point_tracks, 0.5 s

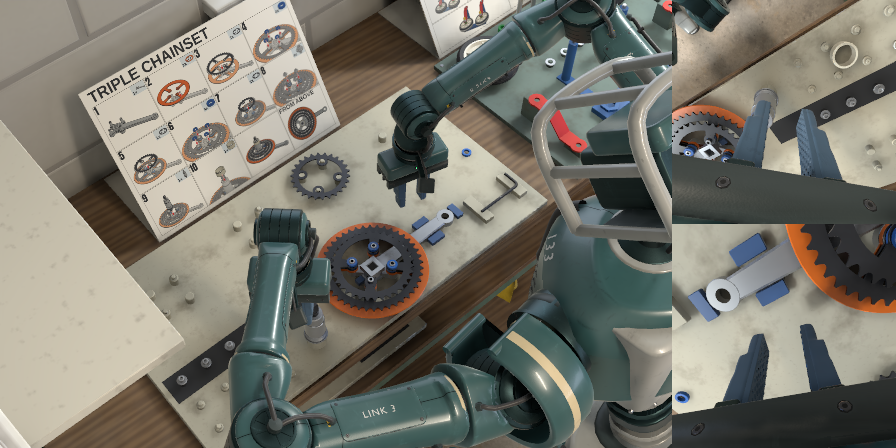R 131 -50 1613, 4 58 81, -91 36 -21, 30. L -59 133 1354, 5 59 81, -100 -3 7, 25. Base. Camera 1347, -4 -58 -81
0: (412.1, 150.1, 1.515)
1: (422.6, 189.3, 1.618)
2: (397.2, 199.3, 1.608)
10: (287.4, 269.2, 1.257)
11: (279.2, 313.5, 1.355)
12: (309.9, 314.5, 1.352)
base: (0.000, 0.000, 0.000)

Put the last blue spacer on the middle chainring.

0: (461.8, 106.6, 1.590)
1: (469.1, 146.6, 1.693)
2: (445.1, 155.9, 1.682)
10: (287.5, 269.1, 1.257)
11: (279.2, 313.5, 1.355)
12: (309.9, 314.5, 1.352)
